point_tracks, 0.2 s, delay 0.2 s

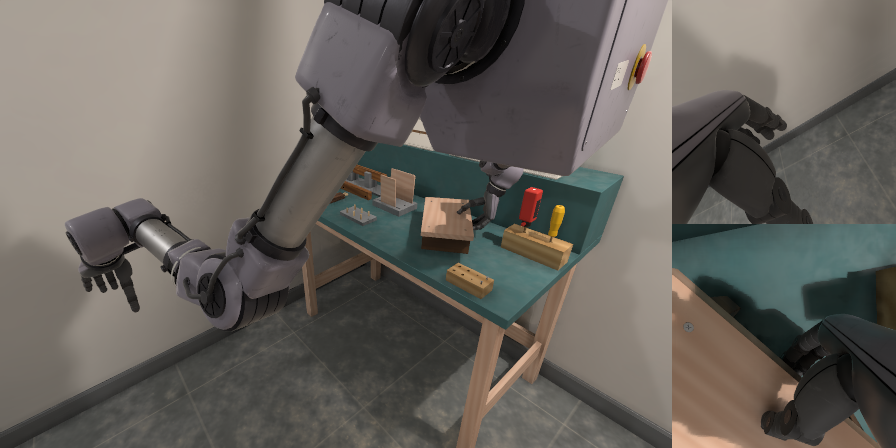R 476 -24 1263, -83 40 39, 53 79 31, 37, tips 15 21 125, 23 73 126, 5 73 126, -13 73 122, -34 75 109. L -455 152 737, 4 88 47, 70 31 -65, 96, tips 15 12 123, 26 -105 124, 5 -106 125, -16 -106 122, -40 -102 103. Base. Camera 669, -4 -88 -47
0: (495.6, 202.8, 1.217)
1: (459.8, 210.4, 1.254)
2: (466.1, 222.7, 1.272)
3: (0.015, 0.021, 0.125)
4: (0.023, 0.073, 0.126)
5: (0.005, 0.073, 0.126)
6: (-0.013, 0.073, 0.122)
7: (-0.034, 0.075, 0.109)
10: (105.5, 245.8, 0.680)
11: (133.9, 305.3, 0.699)
12: (117.9, 281.6, 0.774)
13: (0.015, 0.012, 0.123)
14: (0.026, -0.105, 0.124)
15: (0.005, -0.106, 0.125)
16: (-0.016, -0.106, 0.122)
17: (-0.040, -0.102, 0.103)
base: (0.000, 0.000, 0.000)

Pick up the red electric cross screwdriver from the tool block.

0: (506.0, 197.7, 1.202)
1: (469.5, 205.6, 1.239)
2: (475.7, 218.1, 1.257)
3: (0.015, 0.020, 0.125)
6: (-0.013, 0.074, 0.122)
7: (-0.033, 0.074, 0.109)
10: (105.6, 245.9, 0.681)
11: (133.9, 305.4, 0.699)
12: (117.9, 281.6, 0.774)
base: (0.000, 0.000, 0.001)
